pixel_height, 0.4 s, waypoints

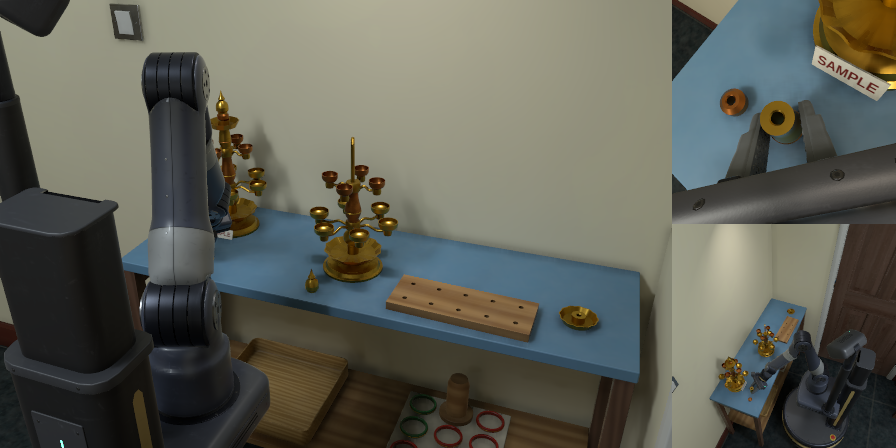R -327 748 1377, -31 74 59, 88 0 48, 29. Base. Camera 774, -1 46 89, 100 1 0

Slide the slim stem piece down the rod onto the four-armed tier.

R197230051500500500471 B500500500
